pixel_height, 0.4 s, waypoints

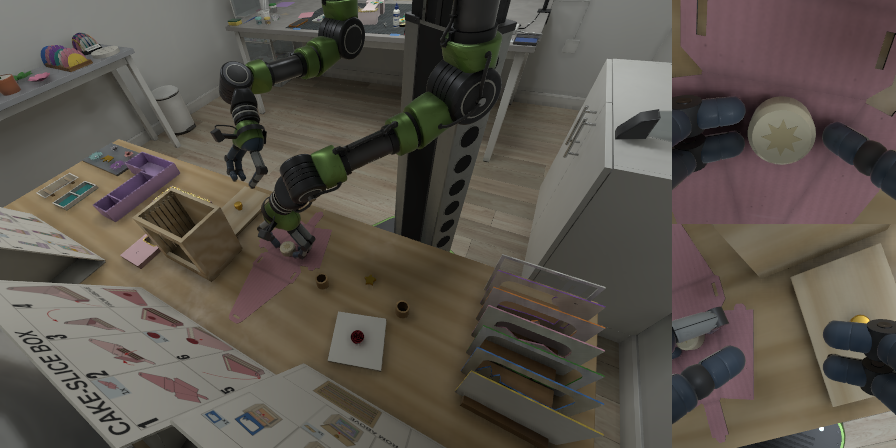R -276 464 577, -26 86 -44, -73 13 68, 46, tips 0 -32 130, 12 31 131, -12 31 131. L -182 589 457, -7 99 -14, -90 0 43, 46, tips 0 32 129, 12 -31 131, -12 -31 130. Base. Camera 593, -8 74 67, 99 10 0

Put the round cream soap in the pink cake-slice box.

R244183129500500500501t500500501i500500500m500500500 L286247017500500500504t500502500i500499500m500496500 B500500500
